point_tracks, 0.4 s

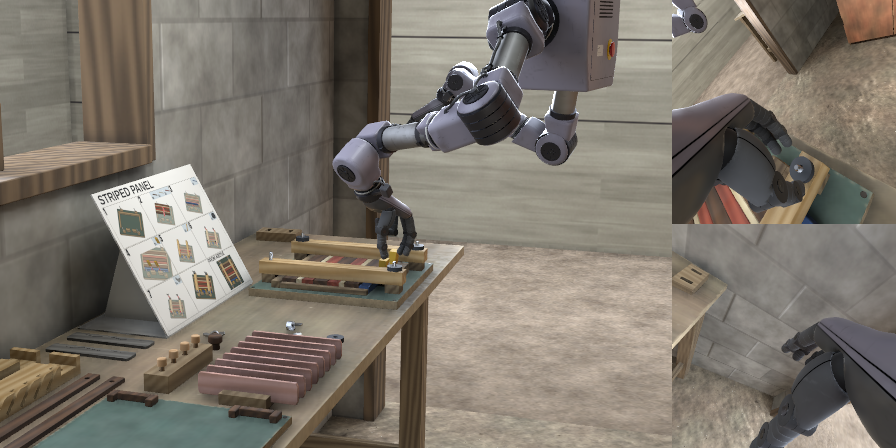R 246 -220 2869, -1 98 20, -89 -10 45, 96, tips 15 -12 123, 26 105 124, 5 106 125, -16 106 122, -40 102 103. L 123 57 2160, -2 98 20, -74 12 -66, 41, tips 15 -19 124, 23 -75 125, 5 -75 125, -11 -40 66, -27 -38 59. Base. Camera 597, 1 -98 -20
0: (423.8, 101.8, 2.845)
1: (442.1, 146.1, 2.843)
2: (403.8, 143.4, 2.895)
3: (0.015, -0.012, 0.123)
4: (0.026, 0.105, 0.124)
5: (0.005, 0.106, 0.125)
6: (-0.016, 0.106, 0.122)
7: (-0.040, 0.102, 0.103)
10: (394.9, 193.8, 2.137)
11: (383.1, 251.9, 2.140)
12: (403.4, 247.9, 2.180)
13: (0.015, -0.019, 0.124)
14: (0.023, -0.075, 0.125)
15: (0.005, -0.075, 0.125)
16: (-0.011, -0.040, 0.066)
17: (-0.027, -0.038, 0.059)
base: (0.000, 0.000, 0.000)

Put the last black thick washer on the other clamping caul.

0: (423.9, 101.8, 2.845)
1: (442.1, 146.1, 2.843)
2: (403.9, 143.4, 2.895)
10: (394.8, 188.3, 2.134)
11: (383.1, 246.5, 2.138)
12: (403.4, 242.5, 2.178)
16: (-0.012, -0.040, 0.065)
